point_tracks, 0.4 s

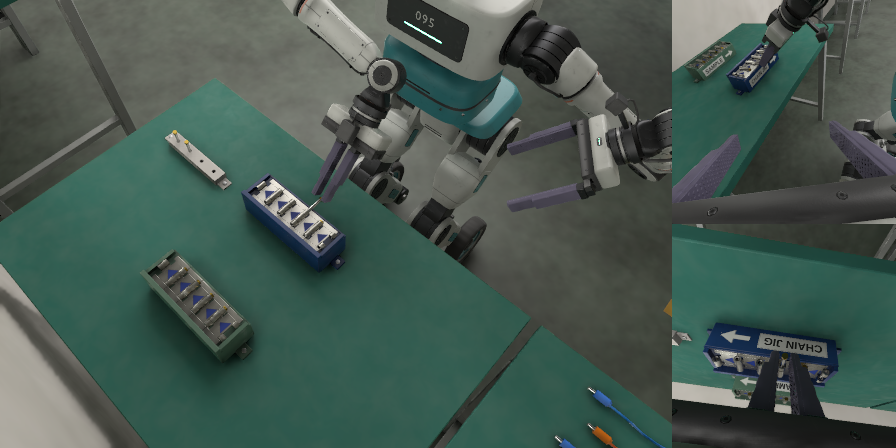R -26 -63 1048, -46 80 38, 73 59 -35, 15. L 333 -90 965, -78 22 58, 19 -81 56, 128. Base. Camera 1790, -1 -52 -86
0: (350.4, 140.3, 1.003)
1: (316.1, 186.8, 1.054)
2: (328.6, 196.5, 1.042)
10: (582.9, 155.3, 0.895)
11: (514.2, 145.6, 1.007)
12: (514.7, 206.1, 0.924)
base: (0.000, 0.000, 0.000)

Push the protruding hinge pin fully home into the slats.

0: (359.8, 139.5, 1.029)
1: (321.8, 186.0, 1.053)
2: (328.9, 191.6, 1.046)
10: (583.1, 155.2, 0.895)
11: (514.4, 145.5, 1.007)
12: (514.9, 206.0, 0.924)
